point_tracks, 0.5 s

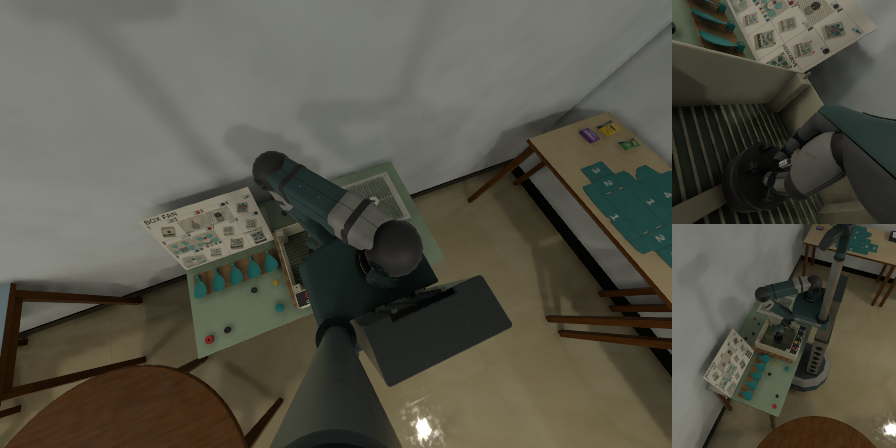R -87 115 993, 0 36 93, -80 -56 22, 8, tips 16 29 124, 16 57 126, 7 45 63. Base. Camera 1791, 0 -36 -93
0: (312.9, 241.1, 0.881)
1: (317.9, 250.7, 0.990)
2: (313.0, 247.1, 0.996)
3: (0.016, 0.029, 0.124)
4: (0.016, 0.057, 0.126)
5: (0.007, 0.045, 0.063)
base: (0.000, 0.000, 0.000)

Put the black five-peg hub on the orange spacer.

0: (313.0, 241.4, 0.885)
1: (318.5, 251.3, 0.993)
2: (312.5, 246.9, 1.001)
3: (0.017, 0.024, 0.124)
4: (0.016, 0.061, 0.126)
5: (0.007, 0.045, 0.062)
